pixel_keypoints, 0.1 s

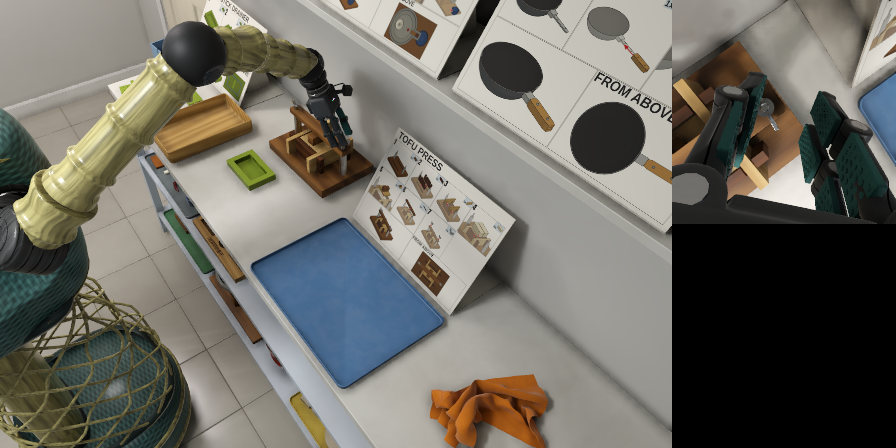R 12 -254 1595, 37 70 60, -27 71 -65, 40. Base. Camera 1187, -1 -68 -73

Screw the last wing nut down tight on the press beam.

R495314498508355508501378500 B500500500
